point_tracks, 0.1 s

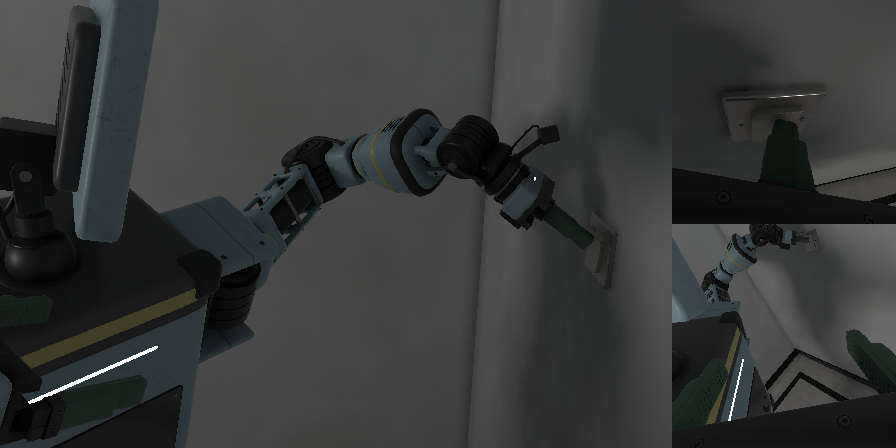R -195 95 569, 55 0 84, 75 43 -49, 110. L 351 20 1071, 78 63 -4, -33 34 -88, 0. Camera 1667, 0 -93 -36
0: (-82.9, 374.8, 0.469)
1: (30.2, 306.0, 0.601)
2: (131.0, 394.6, 0.537)
10: (515.0, 184.5, 1.076)
11: (581.1, 239.6, 1.062)
12: (581.7, 234.5, 1.080)

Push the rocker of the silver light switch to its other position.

0: (-82.9, 374.9, 0.469)
1: (30.1, 306.1, 0.601)
2: (130.9, 394.7, 0.537)
10: (518.4, 184.6, 1.076)
11: (584.7, 239.6, 1.062)
12: (585.1, 234.5, 1.080)
